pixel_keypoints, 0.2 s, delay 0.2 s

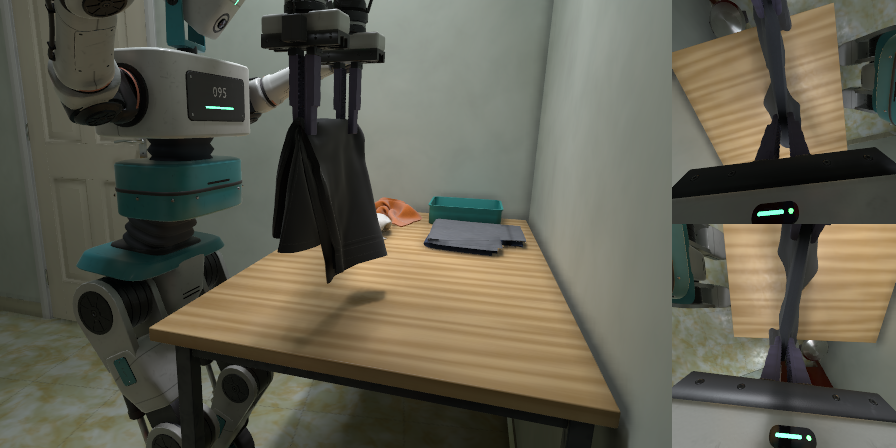R -50 -154 709, -2 98 22, 92 10 -38, 10. L 20 -186 859, -2 97 22, -92 -10 38, 13. Base. Camera 1120, 2 -98 -22

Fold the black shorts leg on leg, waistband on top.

R468233500461352498475353501 L511256500504353498517353501 B500500500
